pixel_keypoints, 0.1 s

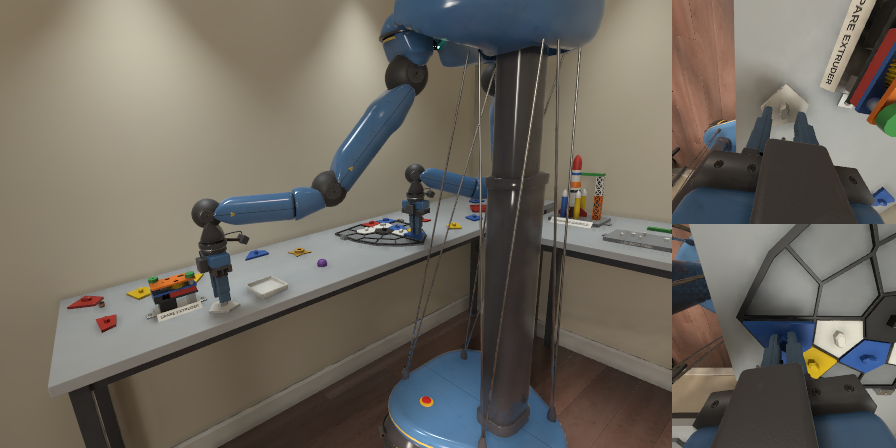R 312 27 1376, 8 96 27, -72 -13 68, 12. L -304 189 943, 8 96 26, -59 -17 79, 34. Base. Camera 445, -8 -96 -26

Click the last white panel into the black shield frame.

R578467501581512504576511498 L377542500 B500500500
